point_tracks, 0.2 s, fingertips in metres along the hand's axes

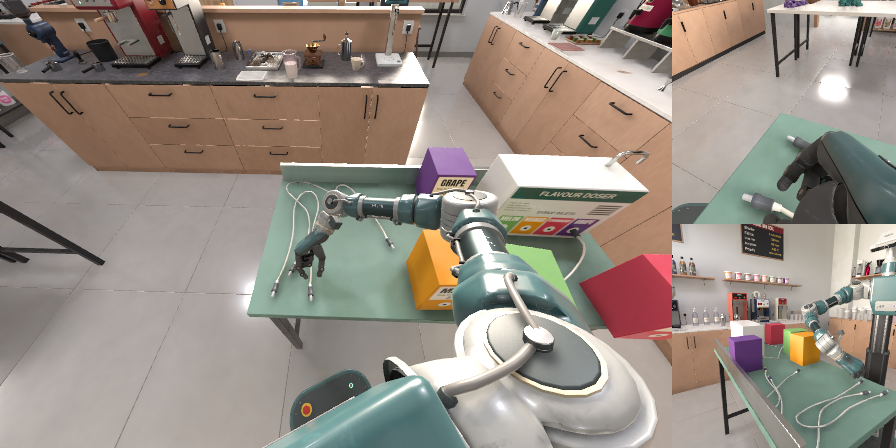R -71 149 670, 13 96 26, -99 14 -4, 13, tips 15 27 124, 16 67 125, 6 43 74, -10 40 66, -22 39 59. Base. Camera 686, 0 -61 -80
0: (304.6, 235.0, 0.638)
1: (316.6, 272.0, 0.671)
2: (305.6, 273.7, 0.669)
3 thumb: (0.015, 0.027, 0.124)
4 index: (0.016, 0.067, 0.125)
5 middle: (0.006, 0.043, 0.074)
6 ring: (-0.010, 0.040, 0.066)
7 little: (-0.022, 0.039, 0.059)
base: (0.000, 0.000, 0.000)

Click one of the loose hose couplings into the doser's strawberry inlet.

0: (303.0, 244.3, 0.646)
1: (314.2, 280.5, 0.679)
2: (304.4, 281.9, 0.678)
3 thumb: (0.015, 0.031, 0.124)
4 index: (0.016, 0.062, 0.125)
5 middle: (0.006, 0.043, 0.075)
7 little: (-0.021, 0.039, 0.059)
